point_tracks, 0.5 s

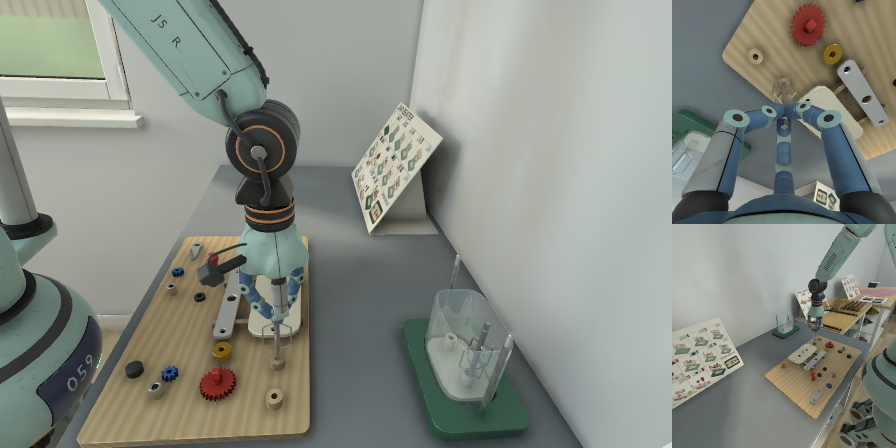R -87 125 514, -4 87 50, -33 -48 81, 3, tips 0 -9 146, 8 5 146, -9 5 146. Base. Camera 492, 4 -87 -49
0: (270.8, 239.5, 0.455)
1: (276.4, 315.4, 0.505)
2: (273.4, 304.6, 0.524)
3: (0.000, -0.009, 0.146)
4: (0.008, 0.005, 0.146)
5: (-0.009, 0.005, 0.146)
base: (0.000, 0.000, 0.000)

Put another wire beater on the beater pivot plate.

0: (322.5, 191.1, 0.429)
1: (322.6, 275.5, 0.480)
2: (318.3, 266.9, 0.496)
3: (0.000, -0.004, 0.143)
4: (0.001, 0.001, 0.142)
5: (-0.002, 0.001, 0.142)
